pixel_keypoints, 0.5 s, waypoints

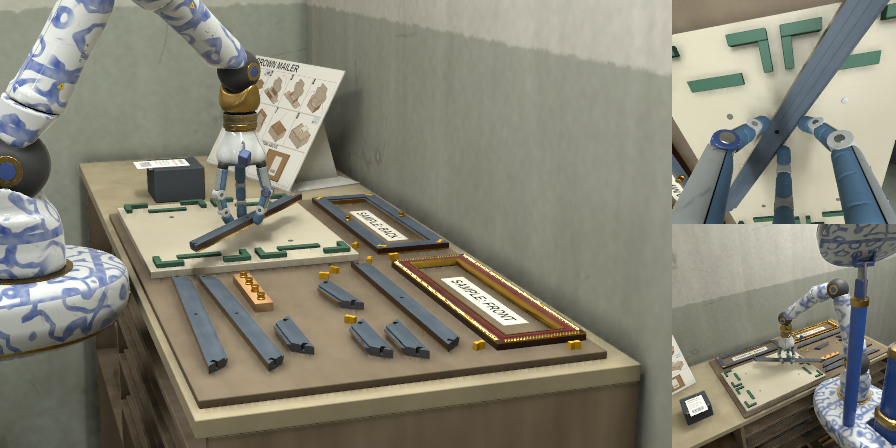R -166 -21 1989, 1 97 25, -93 -8 35, 39, tips 0 -28 152, 24 14 152, -24 13 153. Base. Camera 554, 0 -97 -25

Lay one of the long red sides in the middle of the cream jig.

R369374541382468549359470533t500510497i498493499m502493499 B500500500
